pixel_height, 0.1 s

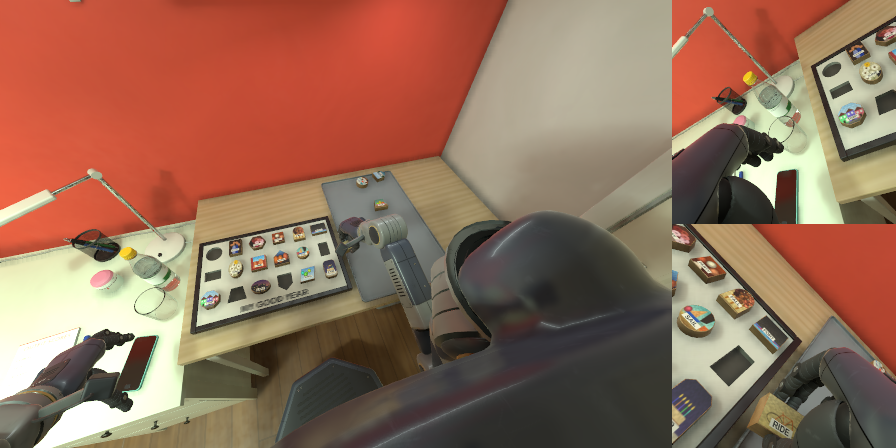R 41 606 390, -2 100 2, -50 -3 87, 25, tips 15 26 124, 22 67 125, 5 67 125, -10 40 61, -21 40 55. L -386 487 43, 0 100 0, 51 0 -86, 96, tips 15 12 123, 21 -106 124, 4 -106 125, -13 -107 122, -28 -104 102. Base. Head -31 52. Camera 673, 0 79 62, 100 0 0

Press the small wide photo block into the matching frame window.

R331246070499503500485t505541481i498478492m500481491r500500498l501500499 L124368186
